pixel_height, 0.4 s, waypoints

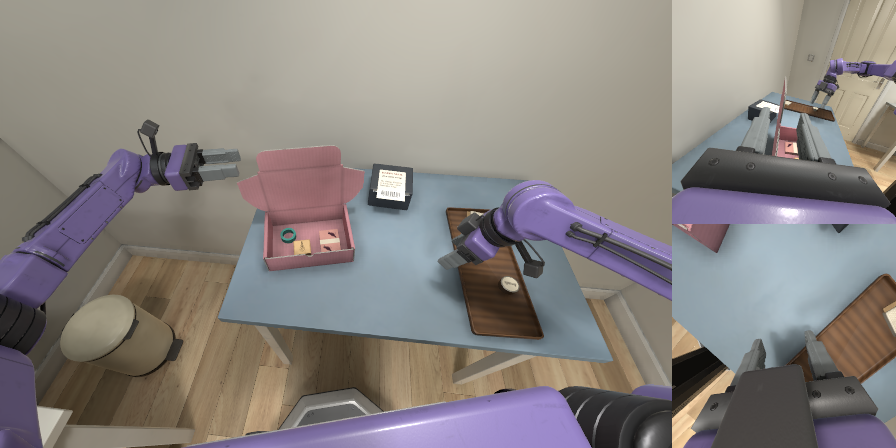R 259 526 317, -24 95 21, 65 0 76, 58. L -222 397 463, 99 1 14, 14 1 -99, 39. Base. Head -8 53. Camera 634, 0 80 60, 100 0 0

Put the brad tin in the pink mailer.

R524274085500467499503 L232162238 B500500500
